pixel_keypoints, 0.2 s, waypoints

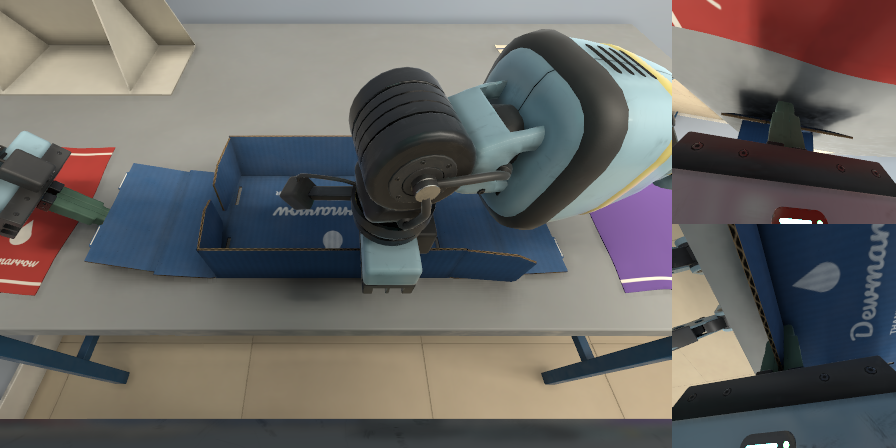R 48 60 381, 0 55 83, 0 -83 55, 2. L -303 -5 417, 64 42 64, 0 -83 56, 0. Base. Head 0 56. Camera 365, 0 -56 -83

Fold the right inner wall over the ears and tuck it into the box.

R551490509538582510537563503 L153414478278476485270499479 B500500500
